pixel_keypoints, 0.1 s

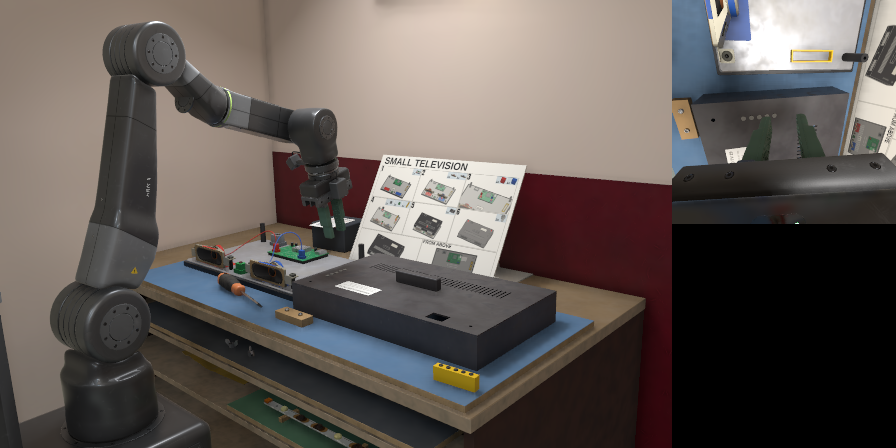R -3 10 1374, 18 91 37, 62 -40 68, 29. Base. Camera 482, -4 -97 -23

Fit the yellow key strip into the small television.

R495433462502522459516507460 B500500500
